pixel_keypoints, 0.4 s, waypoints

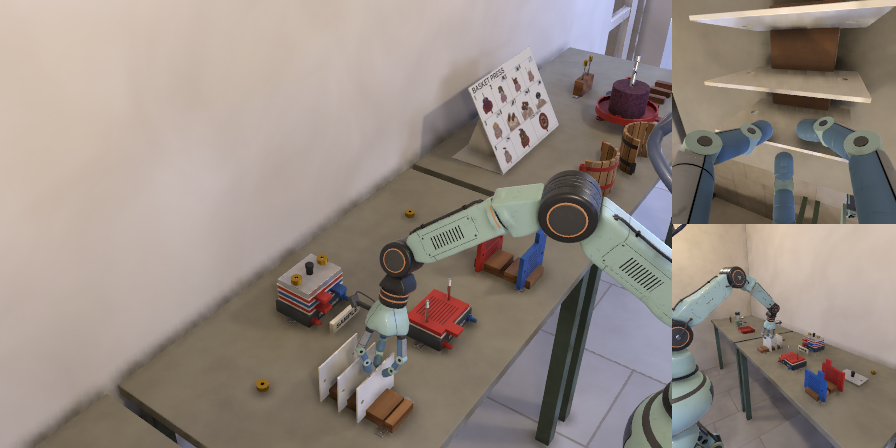R 88 300 1589, -19 93 31, 90 4 43, 27, tips 0 -20 147, 19 10 147, -19 11 147. Base. Camera 1269, -2 -82 -57

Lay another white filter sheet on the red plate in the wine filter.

R552637502533712504547712500t500508500i492496500m507496500 B500500500
